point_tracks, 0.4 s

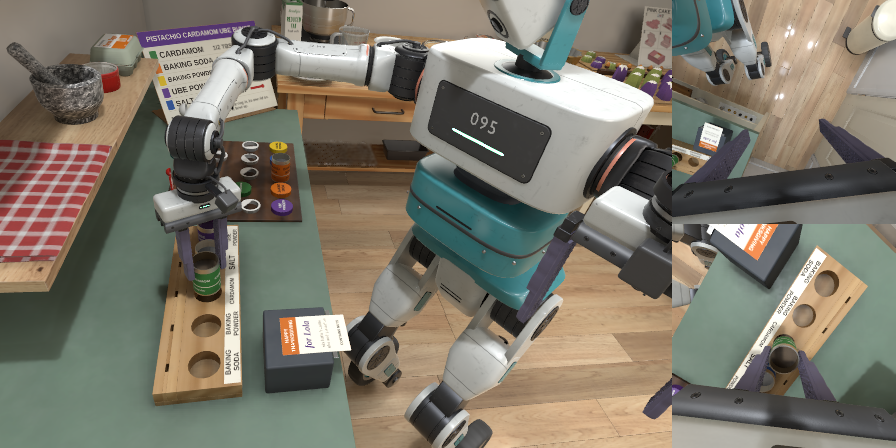R -239 77 797, -11 78 61, -80 29 -52, 49. L 262 133 453, -11 78 62, 64 53 -55, 128. Base. Camera 684, 11 -78 -62
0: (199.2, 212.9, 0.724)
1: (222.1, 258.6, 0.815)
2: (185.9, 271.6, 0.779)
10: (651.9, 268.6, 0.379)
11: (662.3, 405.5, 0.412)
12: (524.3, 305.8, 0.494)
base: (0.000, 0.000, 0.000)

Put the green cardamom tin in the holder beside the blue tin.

0: (199.5, 216.3, 0.728)
1: (219.8, 262.3, 0.817)
2: (189.0, 273.5, 0.786)
10: (651.9, 268.5, 0.379)
11: (662.4, 405.4, 0.412)
12: (524.4, 305.8, 0.494)
